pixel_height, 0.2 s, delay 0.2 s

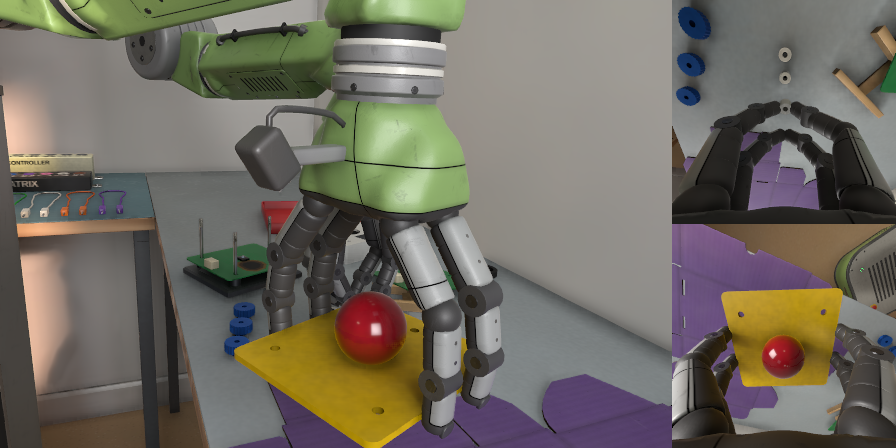R 27 156 292, 0 100 0, -70 0 71, 110, tips 19 -64 148, 18 62 147, -18 62 147, -18 -64 147. L 29 225 535, 5 100 -8, 86 0 51, 8, tips 18 13 146, 18 -11 146, -18 -4 146, -18 7 146. Base. Camera 270, 1 26 97, 100 -4 0

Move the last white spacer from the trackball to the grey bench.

R368347114500500500485t500516502i500472502m500472502r500534502 L351319018499500499492t500494498i500509496m500508496r500492496 B500500500
